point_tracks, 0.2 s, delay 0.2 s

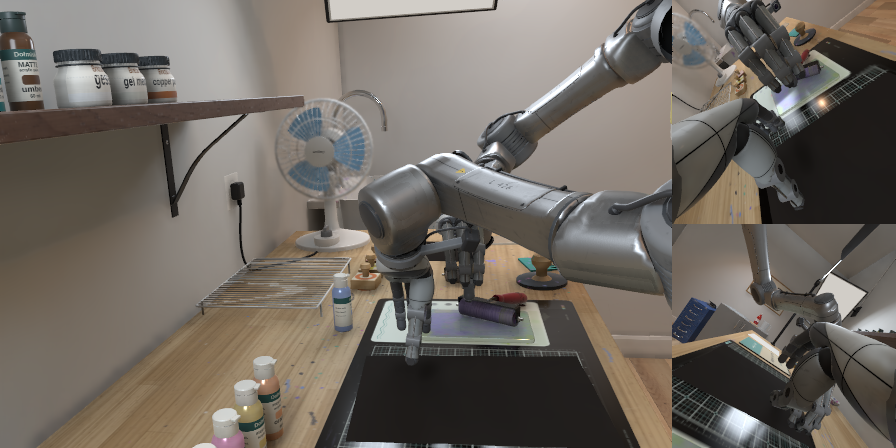R 200 89 882, -5 89 -45, -17 -46 -87, 45, tips 14 20 134, 25 82 135, 6 81 135, -11 82 131. L 117 162 838, 6 99 16, -16 17 -97, 104, tips 9 10 133, 25 -112 135, 6 -113 135, -11 -113 131. Camera 406, -7 -98 -21
0: (466.4, 211.9, 0.937)
1: (469.6, 291.1, 0.911)
2: (470.8, 274.9, 0.854)
3: (0.014, 0.020, 0.134)
4: (0.025, 0.082, 0.135)
5: (0.006, 0.081, 0.135)
6: (-0.011, 0.082, 0.131)
10: (414.8, 254.6, 0.819)
11: (416.3, 354.7, 0.778)
12: (418.9, 323.2, 0.898)
13: (0.009, 0.010, 0.133)
14: (0.025, -0.112, 0.135)
15: (0.006, -0.113, 0.135)
16: (-0.011, -0.113, 0.131)

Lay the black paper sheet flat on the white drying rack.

0: (466.1, 212.4, 0.938)
1: (469.3, 291.5, 0.912)
2: (470.4, 275.3, 0.855)
3: (0.014, 0.020, 0.135)
4: (0.025, 0.082, 0.136)
5: (0.006, 0.082, 0.135)
6: (-0.011, 0.083, 0.131)
10: (415.4, 257.4, 0.820)
11: (417.0, 357.5, 0.779)
12: (419.5, 325.7, 0.899)
